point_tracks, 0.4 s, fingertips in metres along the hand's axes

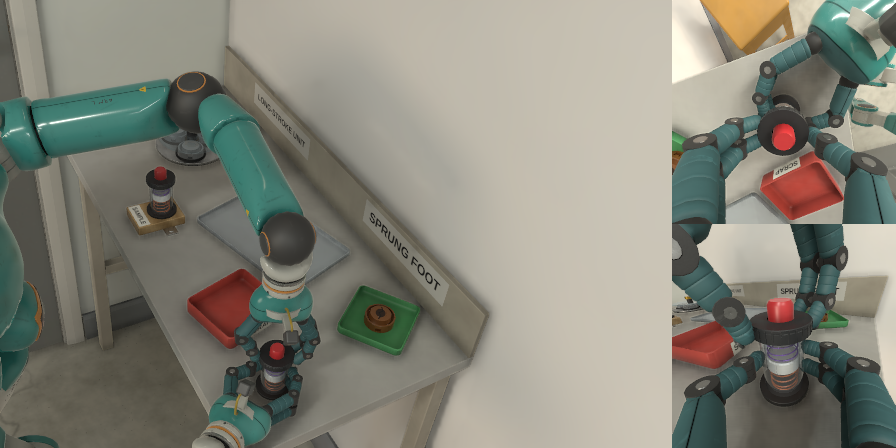R -96 234 1126, 39 -44 81, 90 35 -24, 37, tips 0 -29 145, 12 26 145, -12 26 145. L -92 197 1100, -12 76 64, -98 3 -22, 45, tips 0 32 145, 12 -32 146, -12 -30 146. Base. Camera 942, 13 -76 -63
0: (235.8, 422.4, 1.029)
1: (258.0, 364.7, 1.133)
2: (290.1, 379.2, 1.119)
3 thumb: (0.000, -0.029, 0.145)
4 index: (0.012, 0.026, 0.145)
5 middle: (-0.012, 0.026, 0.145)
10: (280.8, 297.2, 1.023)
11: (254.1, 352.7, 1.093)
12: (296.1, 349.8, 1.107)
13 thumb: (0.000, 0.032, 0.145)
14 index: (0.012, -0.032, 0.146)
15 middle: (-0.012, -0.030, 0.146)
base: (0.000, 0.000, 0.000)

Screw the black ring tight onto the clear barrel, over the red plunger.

0: (235.8, 422.2, 1.029)
1: (254.9, 363.4, 1.135)
2: (290.9, 379.0, 1.120)
3 thumb: (0.000, -0.032, 0.145)
4 index: (0.012, 0.030, 0.146)
5 middle: (-0.012, 0.028, 0.145)
10: (280.8, 297.8, 1.022)
11: (251.7, 353.3, 1.091)
12: (298.2, 350.6, 1.107)
13 thumb: (0.000, 0.036, 0.145)
14 index: (0.012, -0.035, 0.147)
15 middle: (-0.012, -0.034, 0.146)
